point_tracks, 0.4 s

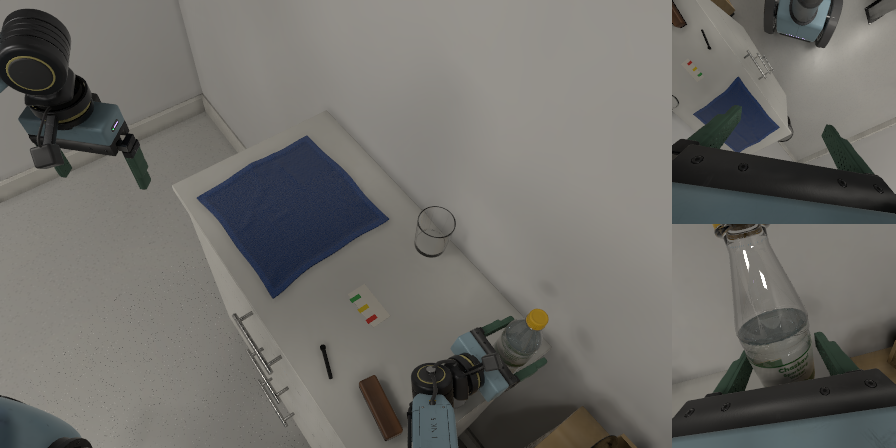R 341 217 965, 86 -30 41, 48 73 -49, 80. L -331 -72 751, -1 55 83, -98 -15 9, 110. Camera 1006, 1 -55 -83
0: (471.6, 368.4, 0.916)
1: (504.1, 319.3, 0.989)
2: (539.8, 365.1, 0.940)
10: (67.1, 110.6, 0.651)
11: (59.1, 165.7, 0.757)
12: (145.5, 178.8, 0.745)

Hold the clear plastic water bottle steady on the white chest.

0: (471.6, 368.4, 0.916)
1: (504.7, 320.1, 0.988)
2: (539.0, 364.2, 0.941)
10: (67.2, 110.7, 0.651)
11: (59.2, 165.8, 0.757)
12: (145.5, 178.8, 0.745)
